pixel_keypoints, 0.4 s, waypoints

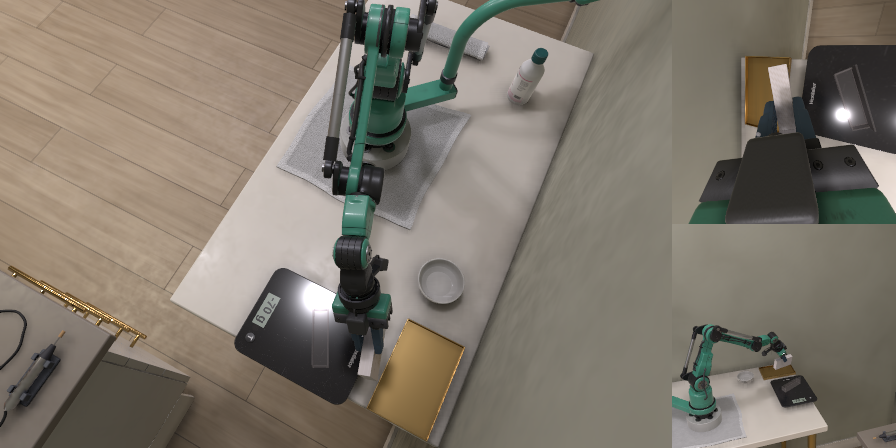R 49 179 714, 16 79 59, -94 -6 33, 18. Camera 864, 0 -38 -92

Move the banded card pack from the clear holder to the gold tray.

R554615560581709527563700537
